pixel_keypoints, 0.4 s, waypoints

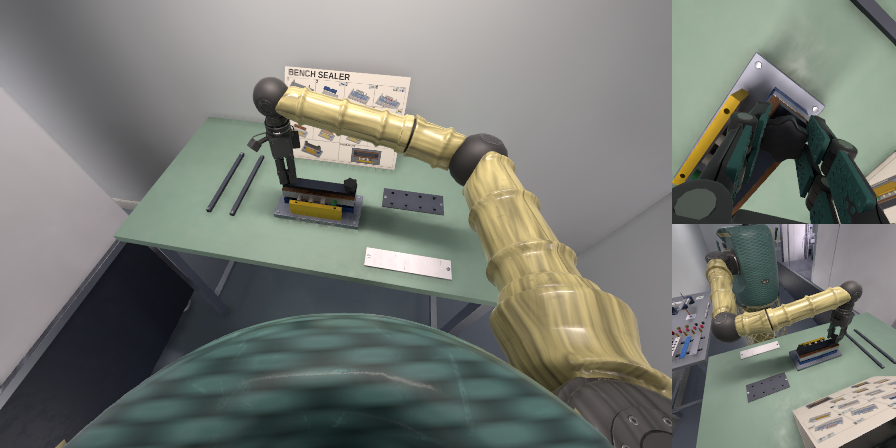R -145 -153 815, 1 60 80, -17 -79 59, 36. Base. Head -3 54. Camera 695, 0 -59 -81

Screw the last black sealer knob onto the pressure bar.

R445372503445429508457416495 B500500500
